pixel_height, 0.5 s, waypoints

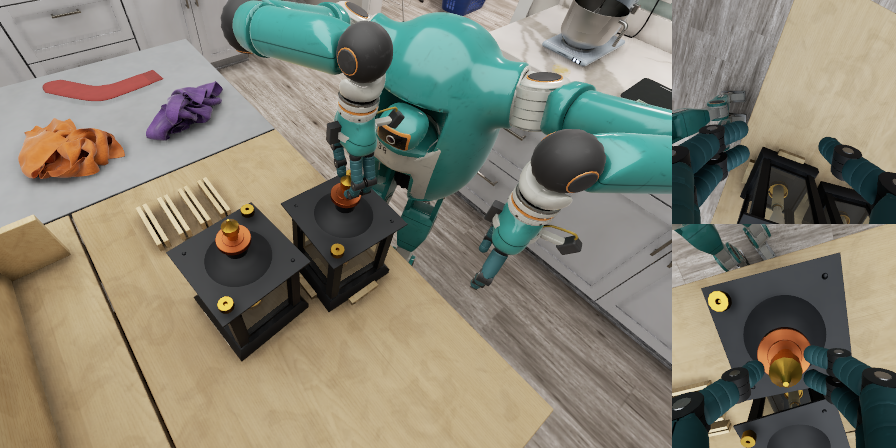R 53 470 448, 0 100 0, 44 0 -90, 33, tips 0 -25 145, 12 25 147, -12 24 147. L 282 503 301, 0 100 0, -53 0 -85, 59, tips 0 38 145, 12 -38 147, -12 -37 147. Base. Camera 770, 5 80 59, 100 -7 0

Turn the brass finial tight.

R347179300500499500480t500511501i500487500m500487500 L484264267500500500501t500501500i500499500m500500500
